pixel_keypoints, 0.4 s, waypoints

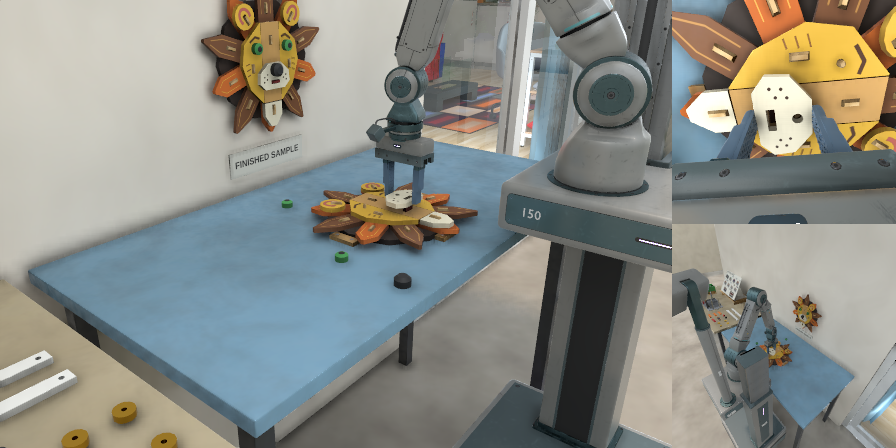R 137 -61 1207, 1 92 39, -76 -25 60, 57. Base. Camera 1302, -1 -92 -39

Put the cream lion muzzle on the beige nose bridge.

R567380505579469507552459502 B500500500
